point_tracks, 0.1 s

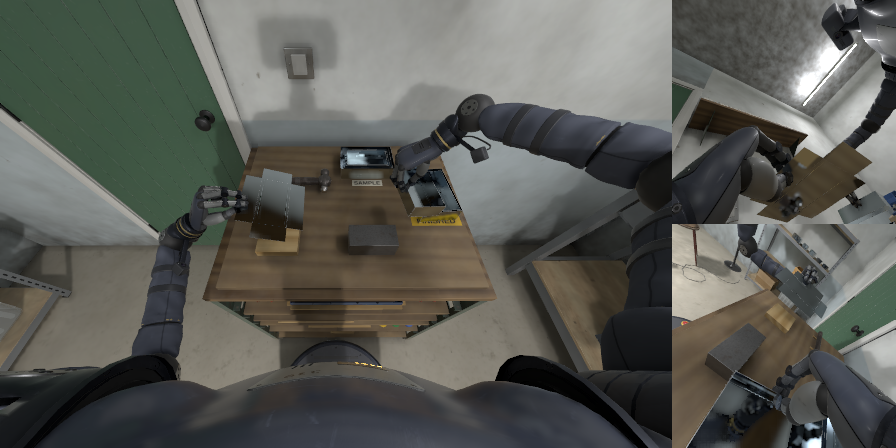R 189 -105 621, 0 56 83, -100 6 -4, 0, tips 15 39 124, 24 51 125, 9 52 124, -10 40 58, -21 39 53. L -218 -50 523, 96 -21 19, -4 57 82, 0, tips 13 -39 123, 23 -50 125, 6 -52 124, -10 -43 56, -22 -42 51. Base. Head 0 56. Camera 615, 0 -56 -83
0: (416.2, 148.9, 0.522)
1: (406.6, 184.9, 0.622)
2: (399.5, 185.2, 0.621)
3: (0.015, 0.039, 0.124)
4: (0.024, 0.051, 0.125)
5: (0.009, 0.052, 0.124)
6: (-0.010, 0.040, 0.058)
7: (-0.021, 0.039, 0.053)
10: (186.0, 212.3, 0.500)
11: (243.0, 204.5, 0.531)
12: (240.4, 199.0, 0.515)
13: (0.013, -0.039, 0.123)
14: (0.023, -0.050, 0.125)
15: (0.006, -0.052, 0.124)
16: (-0.010, -0.043, 0.056)
17: (-0.022, -0.042, 0.051)
base: (0.000, 0.000, 0.000)
head: (0.001, 0.977)

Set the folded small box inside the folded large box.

0: (426.1, 140.2, 0.550)
1: (415.6, 175.9, 0.650)
2: (408.9, 176.3, 0.649)
3: (0.019, 0.066, 0.111)
4: (0.021, 0.039, 0.120)
5: (0.005, 0.040, 0.118)
6: (-0.010, 0.041, 0.057)
7: (-0.021, 0.040, 0.052)
10: (185.9, 212.4, 0.500)
11: (242.9, 204.5, 0.531)
12: (240.3, 199.0, 0.515)
13: (0.021, -0.073, 0.106)
14: (0.018, -0.031, 0.114)
15: (0.004, -0.030, 0.108)
16: (-0.010, -0.042, 0.056)
head: (0.003, 0.976)
